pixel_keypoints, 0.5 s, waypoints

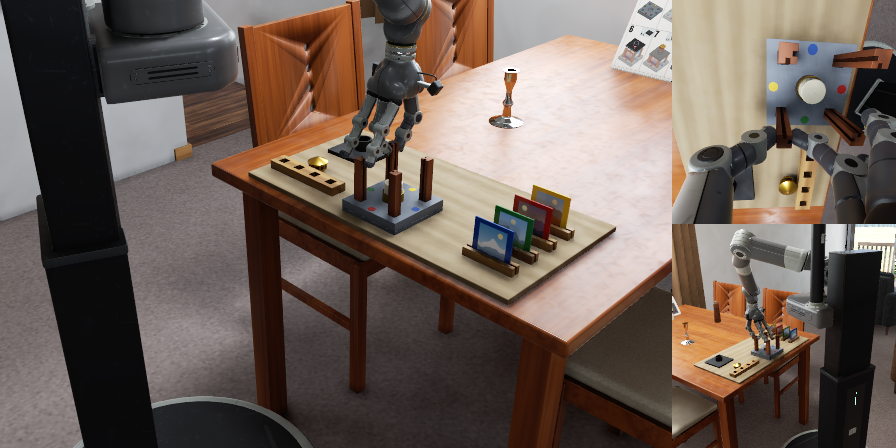R 115 -164 1586, -5 89 45, -72 28 -63, 12, tips 0 -19 175, 30 98 175, 0 16 177, -30 104 173. Base. Camera 765, -1 -87 -49

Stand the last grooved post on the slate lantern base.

R561296502563378504549386500t500495500i500500500m500506500r500501500 B500500500
